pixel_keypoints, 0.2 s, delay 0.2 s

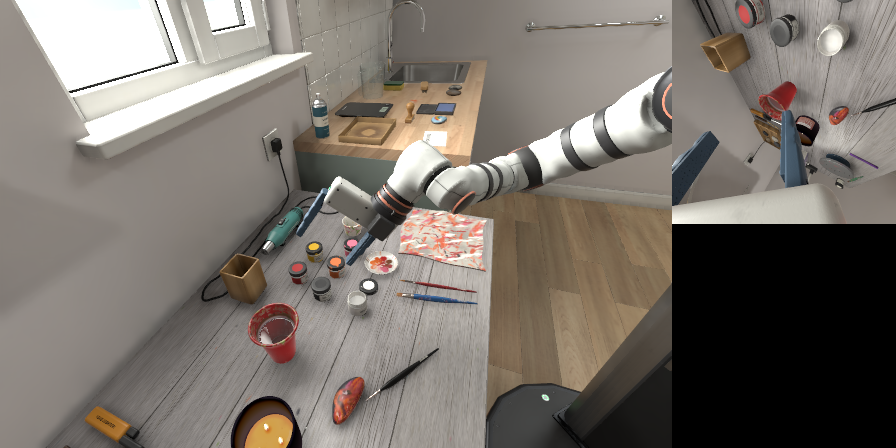R 25 60 580, -54 73 43, 84 51 19, 96. Camera 1345, -9 -79 -60

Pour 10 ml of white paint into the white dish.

R564511573501564516536567617
